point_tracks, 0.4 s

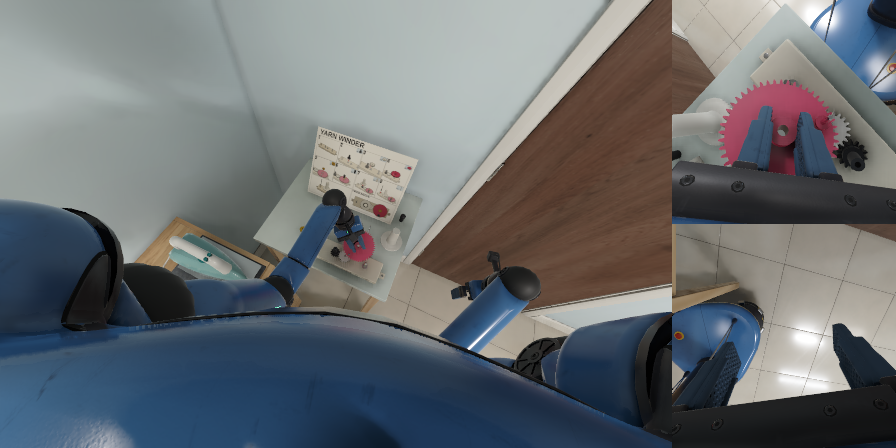R 424 220 714, 8 40 91, 100 -2 -8, 94. L 81 82 841, 39 68 62, -92 35 19, 25. Base. Head 9 62. Camera 905, 0 -47 -88
0: (492.0, 288.4, 0.604)
1: (451.9, 293.5, 0.718)
2: (490.1, 293.7, 0.709)
10: (345.4, 223.1, 0.767)
11: (351.3, 247.4, 0.845)
12: (362.9, 243.4, 0.837)
base: (0.000, 0.000, 0.000)
head: (0.162, 1.084)

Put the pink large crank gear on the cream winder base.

0: (492.1, 288.4, 0.604)
1: (452.0, 293.5, 0.718)
2: (490.1, 293.7, 0.709)
10: (349.5, 229.1, 0.770)
11: (362.1, 255.5, 0.823)
12: (366.4, 252.1, 0.827)
head: (0.160, 1.084)
